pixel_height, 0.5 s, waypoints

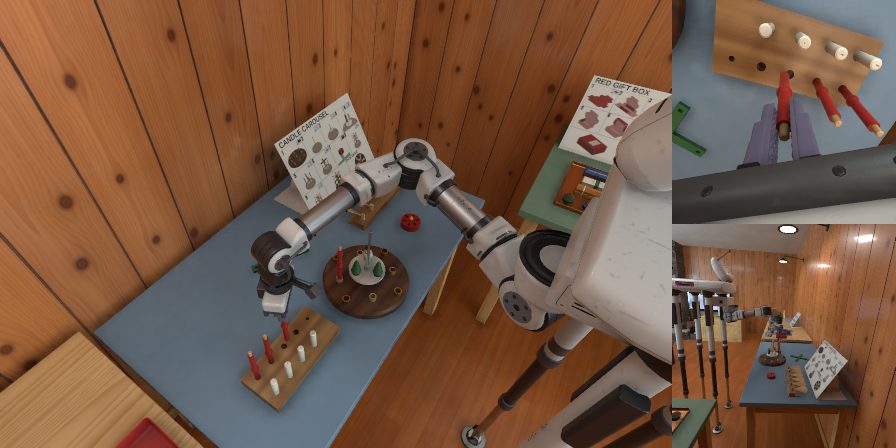R -120 808 489, 0 100 0, -11 0 -99, 13. Base. Camera 990, 0 72 70, 100 0 0

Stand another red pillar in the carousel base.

R348276197500541499487 B500500500
